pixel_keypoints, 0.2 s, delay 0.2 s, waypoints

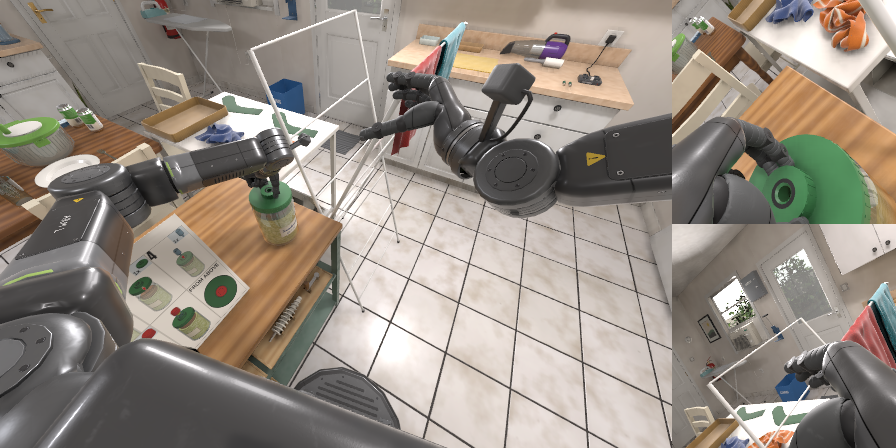R 72 -185 377, -82 -22 53, 42 -86 29, 96, tips 15 -12 123, 21 106 124, 4 106 125, -13 107 122, -28 104 102. L -201 -103 731, 0 64 76, 72 54 -45, 41, tips 15 -20 124, 23 -76 125, 6 -77 125, -9 -40 62, -21 -39 56. Base. Camera 703, 0 -64 -77

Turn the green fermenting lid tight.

R627318503 L424401502432459500435443503t503471492i499515497m500516496r500500497l500500497 B500500499
